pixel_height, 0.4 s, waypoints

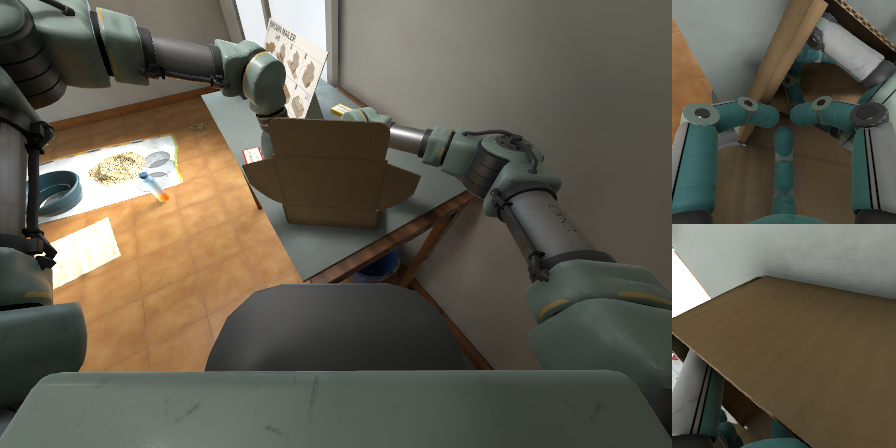R -92 465 448, -61 79 -7, 64 44 -63, 0, tips 0 -6 132, 5 3 133, -6 3 133. L -98 392 411, 15 99 -7, 58 -3 81, 12, tips 0 15 133, 12 -7 132, -12 -7 132. Base. Head 0 54. Camera 494, 0 81 59, 100 0 0

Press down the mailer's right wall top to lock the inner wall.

R302194024499499500510t500514489i481489482m519490482 L296183098500498500499t500499500i500500500m500500500 B500500500 E499500
